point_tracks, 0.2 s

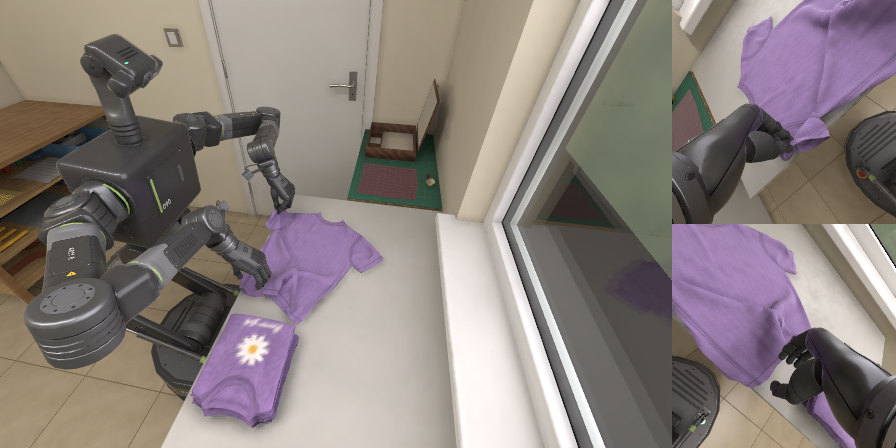R -240 146 847, -21 74 64, 98 13 16, 37, tips 15 21 124, 21 72 126, 4 73 125, -12 73 122, -28 76 110. L -208 -54 1098, -28 64 71, -88 -46 6, 0, tips 15 -45 125, 23 -54 127, 2 -49 125, -12 -47 122, -27 -49 109. Base. Camera 749, 1 -75 -66
0: (249.9, 245.6, 0.770)
1: (238.3, 274.2, 0.843)
2: (259.1, 276.3, 0.852)
3: (0.015, 0.021, 0.124)
4: (0.021, 0.072, 0.126)
5: (0.004, 0.073, 0.125)
6: (-0.012, 0.073, 0.122)
7: (-0.028, 0.076, 0.110)
10: (282.6, 183.6, 1.012)
11: (274.9, 206.7, 1.098)
12: (279.7, 209.2, 1.097)
13: (0.015, -0.045, 0.125)
14: (0.023, -0.054, 0.127)
15: (0.002, -0.049, 0.125)
16: (-0.012, -0.047, 0.122)
17: (-0.027, -0.049, 0.109)
base: (0.000, 0.000, 0.000)

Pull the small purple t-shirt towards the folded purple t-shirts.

0: (256.6, 245.5, 0.758)
1: (246.0, 274.3, 0.833)
2: (266.8, 276.9, 0.839)
10: (282.7, 183.6, 1.012)
11: (275.0, 206.7, 1.098)
12: (279.8, 209.2, 1.097)
13: (0.022, -0.091, 0.096)
14: (0.017, -0.024, 0.111)
15: (0.006, -0.036, 0.118)
16: (-0.012, -0.048, 0.122)
base: (0.000, 0.000, 0.001)
